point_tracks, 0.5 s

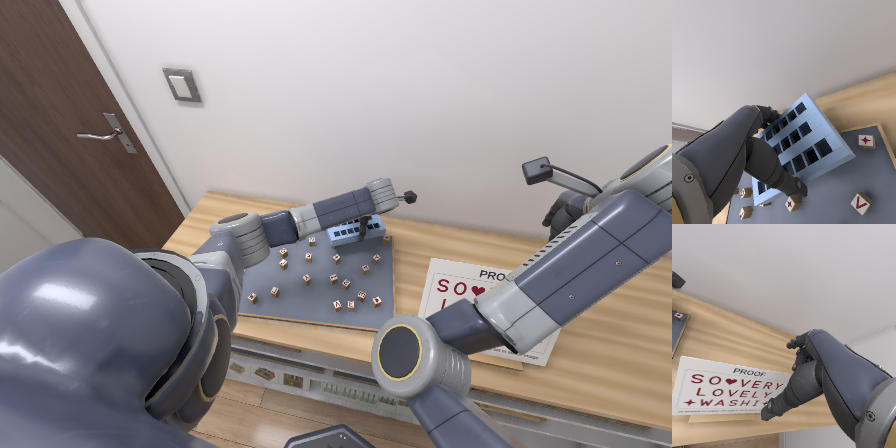R 355 32 468, 0 68 73, 53 -62 58, 72, tips 15 -12 123, 15 106 124, 6 44 75, -10 40 66, -22 39 60. L 55 -4 825, -13 68 73, 26 73 -63, 96, tips 16 13 122, 21 -111 121, 4 -109 124, -12 -109 121, -28 -103 103. Base. Head 32 47. Camera 700, 0 -68 -74
0: (592.7, 186.7, 0.380)
1: (541.7, 260.6, 0.441)
2: (546.7, 224.6, 0.494)
3: (0.015, -0.012, 0.123)
4: (0.015, 0.106, 0.124)
5: (0.006, 0.044, 0.075)
6: (-0.010, 0.040, 0.066)
7: (-0.022, 0.039, 0.060)
10: (361.4, 191.1, 0.738)
11: (359.7, 236.4, 0.788)
12: (347.9, 208.2, 0.861)
13: (0.016, 0.013, 0.122)
14: (0.021, -0.111, 0.121)
15: (0.004, -0.109, 0.124)
16: (-0.012, -0.109, 0.121)
17: (-0.028, -0.103, 0.103)
base: (0.000, 0.000, 0.000)
head: (0.560, 0.821)

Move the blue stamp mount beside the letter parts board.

0: (595.9, 187.9, 0.379)
1: (544.3, 261.7, 0.441)
2: (549.1, 225.7, 0.494)
4: (0.016, 0.106, 0.124)
6: (-0.010, 0.041, 0.067)
7: (-0.021, 0.040, 0.061)
10: (362.7, 191.0, 0.735)
11: (360.7, 236.1, 0.786)
12: (349.1, 208.4, 0.858)
13: (0.011, -0.013, 0.125)
14: (0.021, -0.092, 0.126)
15: (0.005, -0.093, 0.126)
16: (-0.012, -0.099, 0.123)
base: (-0.039, 0.056, 0.164)
